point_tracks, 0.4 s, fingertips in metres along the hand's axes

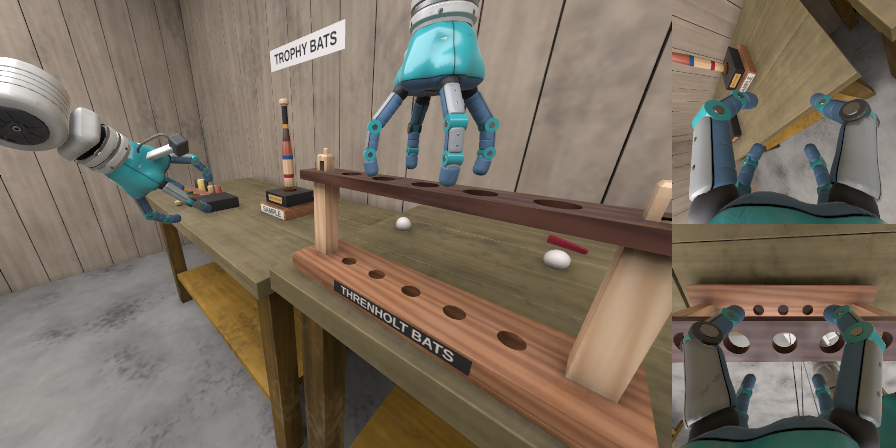R 103 -67 274, 1 94 33, -2 34 -94, 108, tips 0 -60 123, 61 0 123, 0 61 123, -61 0 123. L -267 -50 441, 28 34 90, 79 46 -42, 77, tips 0 45 123, 45 0 123, 0 -45 123, -45 0 123. Base. Head 13 20. Camera 231, 0 -94 -34
0: (439.1, 39.2, 0.234)
1: (410.1, 160.0, 0.335)
2: (448.7, 172.5, 0.214)
3 thumb: (0.000, -0.060, 0.123)
4 index: (0.061, 0.000, 0.123)
5 middle: (0.000, 0.061, 0.123)
6 ring: (-0.061, 0.000, 0.123)
10: (118.7, 157.8, 0.333)
11: (204.4, 207.1, 0.421)
12: (176.4, 185.6, 0.461)
13 thumb: (0.000, 0.045, 0.123)
14 index: (0.045, 0.000, 0.123)
15 middle: (0.000, -0.045, 0.123)
16 ring: (-0.045, 0.000, 0.123)
base: (0.000, 0.000, 0.000)
head: (0.235, 0.350)

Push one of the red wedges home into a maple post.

0: (442.0, 13.1, 0.227)
1: (411.4, 144.6, 0.327)
2: (452.2, 148.4, 0.207)
3 thumb: (0.000, -0.061, 0.123)
10: (118.9, 157.9, 0.334)
11: (204.6, 207.1, 0.421)
12: (176.5, 185.6, 0.462)
